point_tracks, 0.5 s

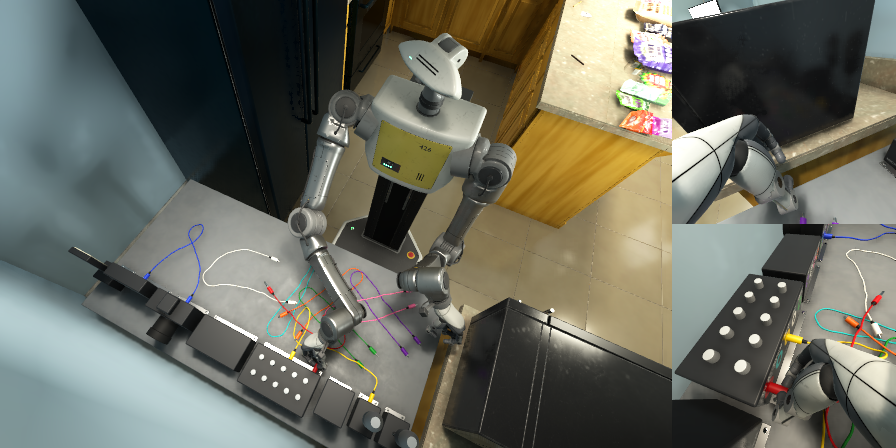R -60 475 1082, 18 90 39, -81 -9 58, 0, tips 18 43 122, 19 65 122, 7 49 68, -11 47 60. L 327 364 1028, -20 73 65, -89 -41 18, 10, tips 17 -32 122, 18 -70 124, 7 -47 80, -11 -43 71. Base. Camera 1229, 4 -47 -88
0: (309.7, 337.8, 1.035)
1: (319.4, 366.5, 1.076)
2: (314.8, 364.4, 1.088)
3: (0.018, 0.043, 0.122)
4: (0.019, 0.065, 0.122)
5: (0.007, 0.049, 0.068)
6: (-0.011, 0.047, 0.060)
10: (455.1, 317.4, 0.950)
11: (433.9, 335.6, 1.031)
12: (442.8, 340.0, 1.025)
13: (0.017, -0.032, 0.122)
14: (0.018, -0.070, 0.124)
15: (0.007, -0.047, 0.080)
16: (-0.011, -0.043, 0.071)
base: (0.000, 0.000, 0.000)

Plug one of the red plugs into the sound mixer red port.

0: (309.6, 336.8, 1.038)
1: (319.1, 365.7, 1.078)
2: (314.5, 363.6, 1.090)
3: (0.018, 0.042, 0.122)
4: (0.019, 0.065, 0.123)
5: (0.007, 0.049, 0.067)
13: (0.017, -0.033, 0.122)
14: (0.017, -0.070, 0.124)
